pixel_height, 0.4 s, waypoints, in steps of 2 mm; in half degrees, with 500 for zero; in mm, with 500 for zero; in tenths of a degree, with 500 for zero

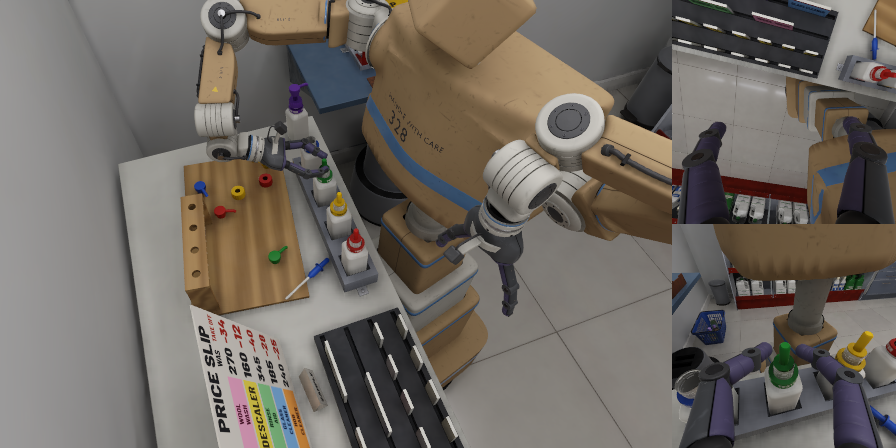R -32 857 764, 93 37 8, 10 -1 -100, 25, tips 0 -21 146, 0 21 146. L 219 670 365, 0 100 0, -57 0 82, 126, tips 0 75 146, 0 -74 147. Base. Camera 1876, 0 83 56, 100 0 0

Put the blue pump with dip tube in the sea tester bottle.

R315160513500499501501t500499500i500500500 L473272603 B500500500
